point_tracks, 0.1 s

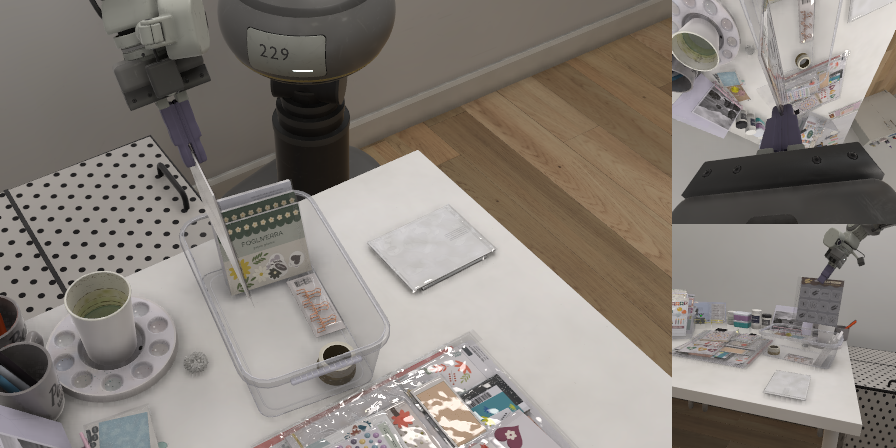R -165 -82 1094, 31 89 32, 91 -38 17, 3. Camera 1004, -1 -72 -69
0: (152.4, 52.9, 1.055)
1: (182.0, 155.8, 1.092)
2: (200.9, 148.4, 1.096)

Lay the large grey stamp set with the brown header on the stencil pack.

0: (154.4, 44.0, 1.051)
1: (185.6, 146.9, 1.088)
2: (201.9, 140.5, 1.092)
